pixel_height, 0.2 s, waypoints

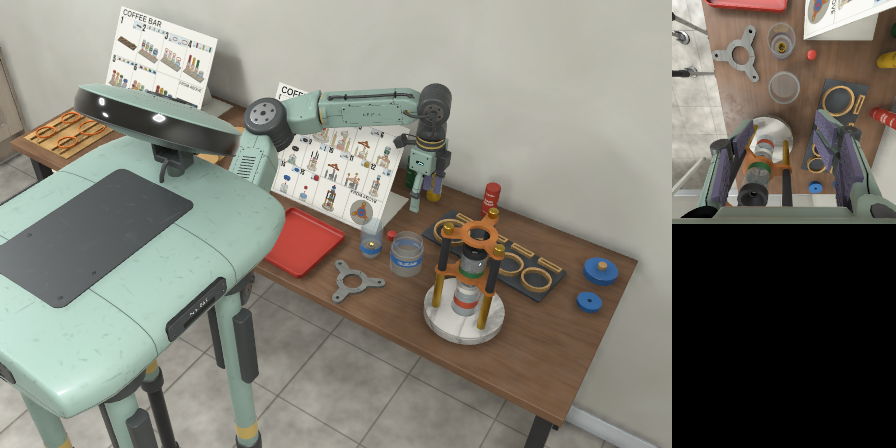R 221 1003 1239, 1 100 0, 55 0 83, 76. Base. Camera 1253, 1 66 75, 100 -2 0

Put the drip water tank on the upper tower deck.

R403196224500500501499 B500500500
